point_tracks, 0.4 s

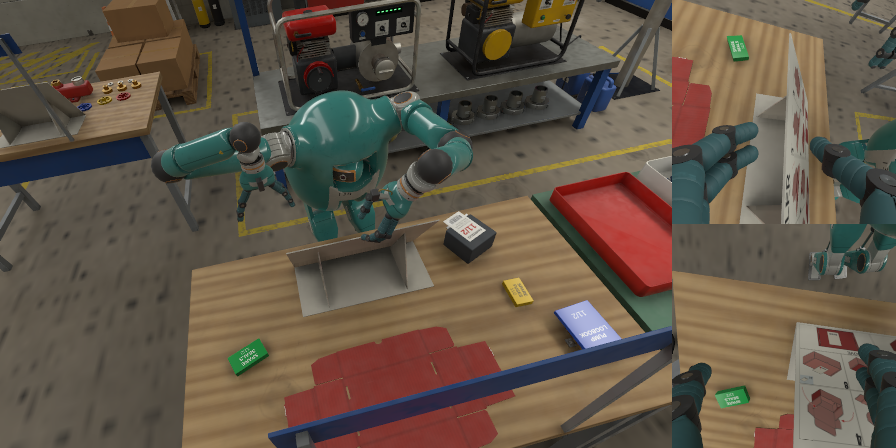R -198 -44 1042, 7 68 73, 92 -33 22, 126, tips 0 -75 146, 12 74 147, -12 74 147. L 75 3 920, -55 52 65, -23 -84 49, 46, tips 0 32 146, 12 -31 147, -12 -31 147. Base. Camera 1812, -8 -67 -73
0: (255.3, 174.3, 0.955)
1: (239.7, 215.8, 1.026)
2: (289.3, 199.1, 1.059)
3: (0.000, -0.075, 0.146)
4: (0.012, 0.074, 0.147)
5: (-0.012, 0.074, 0.147)
10: (397.2, 196.8, 0.842)
11: (361.8, 213.3, 0.936)
12: (368.9, 235.6, 0.904)
13: (0.000, 0.032, 0.146)
14: (0.012, -0.031, 0.147)
15: (-0.012, -0.031, 0.147)
base: (0.000, 0.000, 0.000)

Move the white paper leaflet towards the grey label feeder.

0: (255.4, 174.3, 0.955)
1: (239.8, 215.8, 1.026)
2: (289.4, 199.1, 1.059)
10: (395.0, 209.1, 0.893)
11: (362.6, 226.1, 0.983)
12: (367.4, 241.9, 0.960)
13: (0.000, 0.019, 0.143)
14: (0.012, -0.021, 0.145)
15: (-0.012, -0.021, 0.145)
